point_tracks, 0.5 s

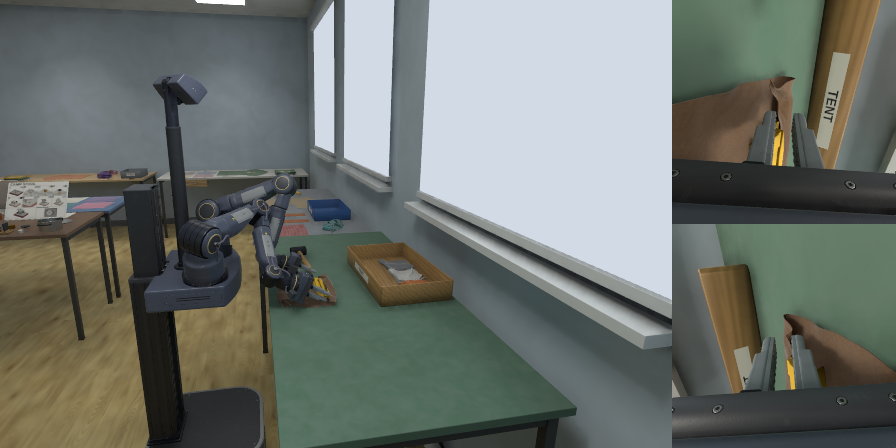R -42 275 1553, 88 38 28, -43 89 14, 15. L -105 217 1775, 89 37 28, 42 -90 -14, 15. Base. Camera 688, 0 -97 -25
0: (295.5, 284.4, 1.519)
1: (325.9, 291.0, 1.551)
2: (322.1, 298.9, 1.556)
10: (285.7, 263.3, 1.741)
11: (312.7, 269.2, 1.772)
12: (309.4, 276.3, 1.777)
base: (0.000, 0.000, 0.000)

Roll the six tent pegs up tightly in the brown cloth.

0: (290.4, 283.9, 1.515)
1: (321.0, 290.5, 1.547)
2: (317.2, 298.4, 1.551)
10: (281.3, 262.8, 1.736)
11: (308.4, 268.6, 1.767)
12: (305.1, 275.7, 1.773)
